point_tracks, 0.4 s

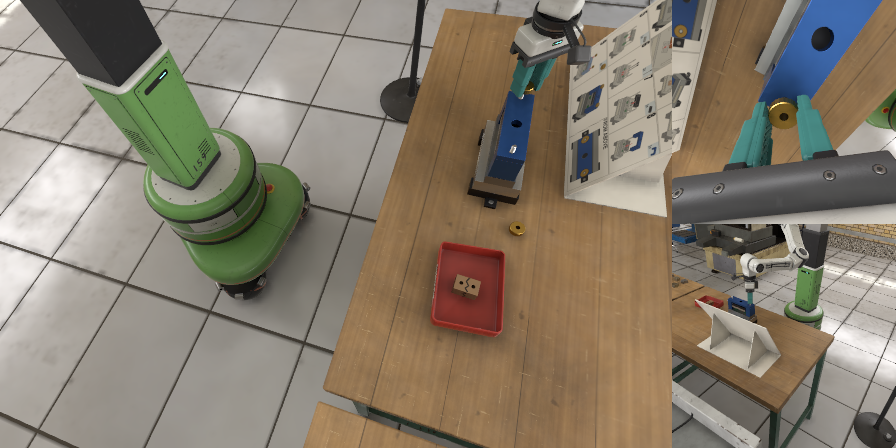R 365 -267 759, 8 48 87, -93 35 -10, 28. Base. Camera 1561, -8 -48 -87
0: (550.0, 26.2, 0.654)
1: (536.7, 79.5, 0.762)
2: (514.7, 87.4, 0.757)
base: (0.000, 0.000, 0.000)

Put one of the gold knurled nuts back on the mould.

0: (548.5, 30.0, 0.660)
1: (529.1, 84.6, 0.766)
2: (520.0, 87.9, 0.764)
